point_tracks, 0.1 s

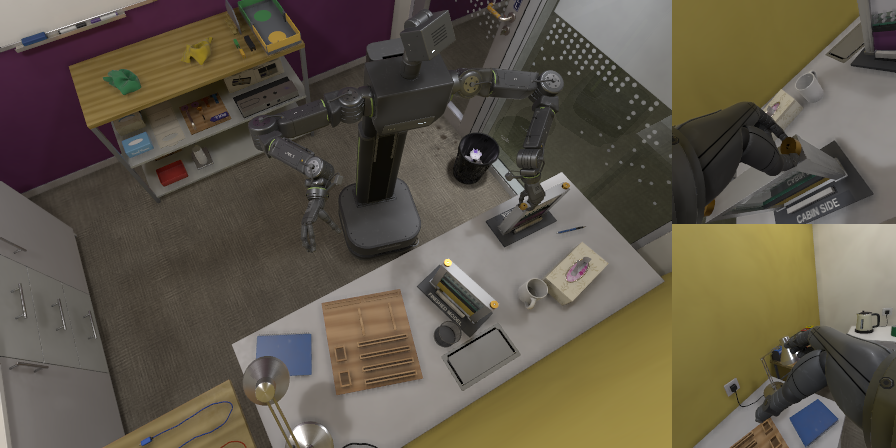R -29 44 1084, 47 87 16, -72 48 -51, 81, tips 13 -10 103, 18 89 104, 3 90 105, -11 90 102, -24 88 86. L 714 -70 1464, 2 43 90, -50 -78 38, 9, tips 13 -24 104, 13 -55 105, 5 -37 59, -8 -34 53, -18 -33 48. Base. Camera 2291, -2 -43 -90
0: (304.2, 200.9, 1.065)
1: (337.5, 229.9, 1.109)
2: (311.2, 247.7, 1.058)
3: (0.013, -0.010, 0.103)
4: (0.018, 0.089, 0.104)
5: (0.003, 0.090, 0.105)
6: (-0.011, 0.090, 0.102)
7: (-0.024, 0.088, 0.086)
10: (537.9, 188.2, 1.356)
11: (520.9, 201.5, 1.470)
12: (526.2, 207.4, 1.459)
13: (0.013, -0.024, 0.104)
14: (0.013, -0.055, 0.105)
15: (0.005, -0.037, 0.059)
16: (-0.008, -0.034, 0.053)
17: (-0.018, -0.033, 0.048)
base: (0.000, 0.000, 0.000)

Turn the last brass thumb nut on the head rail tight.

0: (304.2, 200.9, 1.065)
1: (337.6, 229.9, 1.109)
2: (311.3, 247.7, 1.058)
10: (537.8, 188.2, 1.356)
11: (522.8, 202.0, 1.469)
12: (524.3, 206.6, 1.461)
13: (0.014, -0.046, 0.096)
14: (0.017, -0.033, 0.097)
15: (0.005, -0.037, 0.056)
16: (-0.008, -0.034, 0.052)
17: (-0.017, -0.034, 0.047)
